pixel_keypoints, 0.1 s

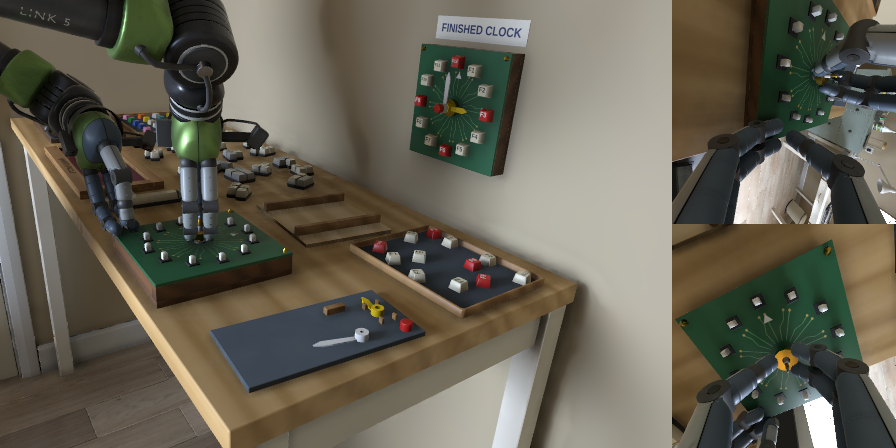R -174 2 667, -6 95 32, 29 32 -90, 13, tips 0 -15 144, 12 16 146, -12 14 146. L -271 -6 673, 40 89 -21, 51 -41 -75, 3, tips 0 11 145, 12 -10 146, -12 -9 146. Base. Camera 1129, 6 -93 -37

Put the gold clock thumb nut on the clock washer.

R363360499369498493360504510t500533480i500471485m500472485 L261378503292489497286505507t500500500i500492502m500489503 B500500500
